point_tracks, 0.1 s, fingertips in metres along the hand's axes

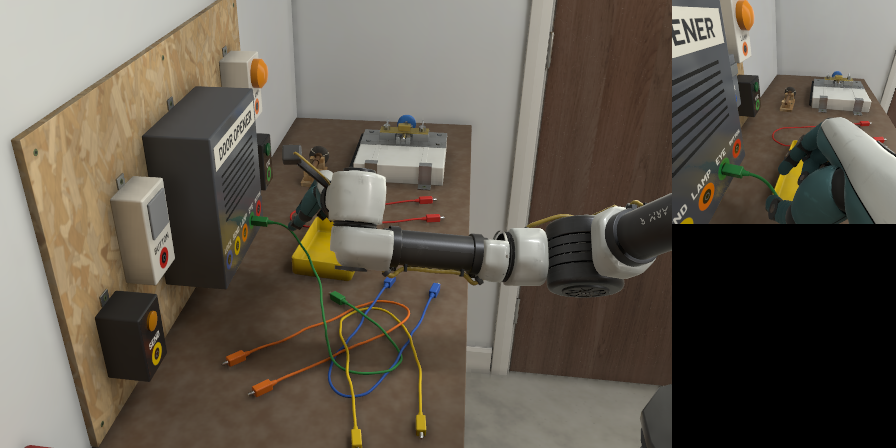R -62 -12 1147, -55 51 66, 28 -63 72, 11, tips 14 29 124, 15 67 125, 7 43 69, -10 40 63, -22 40 57. Base. Camera 700, -2 -87 -49
0: (338.2, 174.3, 1.068)
1: (293.7, 221.6, 1.136)
2: (299.9, 209.4, 1.158)
3 thumb: (0.014, 0.029, 0.124)
4 index: (0.015, 0.067, 0.125)
5 middle: (0.007, 0.043, 0.069)
6 ring: (-0.010, 0.040, 0.063)
7 little: (-0.022, 0.040, 0.057)
base: (0.000, 0.000, 0.000)

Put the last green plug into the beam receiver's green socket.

0: (366.7, 198.2, 1.041)
1: (322.6, 242.4, 1.118)
2: (333.6, 232.9, 1.139)
5 middle: (0.007, 0.042, 0.071)
6 ring: (-0.010, 0.040, 0.066)
7 little: (-0.022, 0.040, 0.058)
